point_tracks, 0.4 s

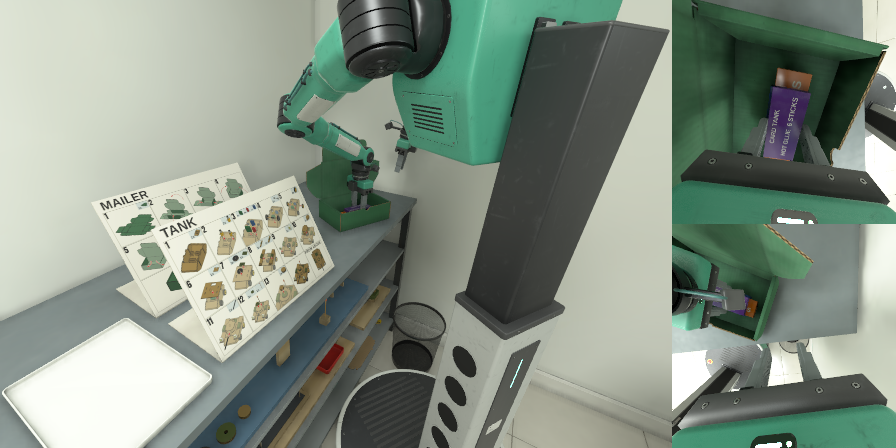R 256 -227 1244, -16 84 51, 46 -40 80, 37. L 91 -70 1245, -3 90 44, 55 39 -74, 47. Base. Camera 547, 3 -89 -45
0: (406.6, 137.4, 1.182)
1: (396.3, 168.5, 1.221)
2: (400.5, 164.9, 1.266)
10: (359.3, 177.2, 1.192)
11: (362.5, 208.6, 1.220)
12: (352.5, 202.9, 1.270)
base: (0.000, 0.000, 0.000)

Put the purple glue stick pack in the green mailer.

10: (359.3, 177.6, 1.192)
11: (363.8, 209.7, 1.215)
12: (351.4, 202.6, 1.277)
